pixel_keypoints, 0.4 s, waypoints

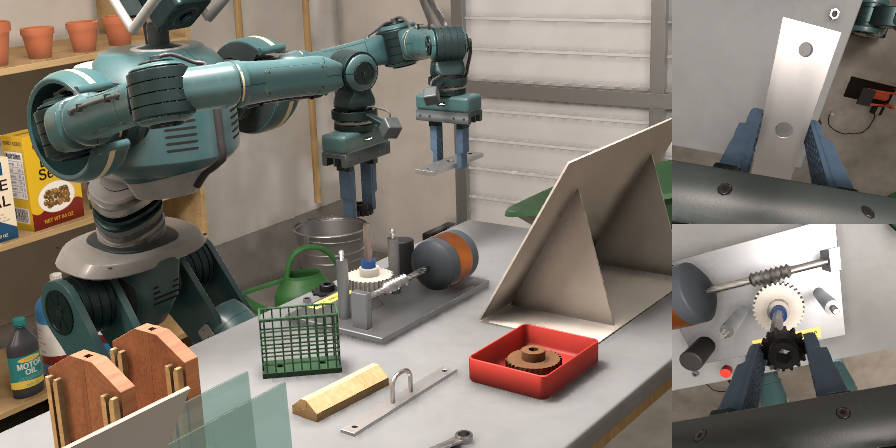R 37 -29 1729, 6 96 28, -63 25 -74, 37. L 205 -115 2014, 5 96 28, -78 -14 61, 40. Base. Camera 625, -6 -96 -27

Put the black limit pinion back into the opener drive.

R524363501532474493524479509 L609305500600402498623406501 B500500500
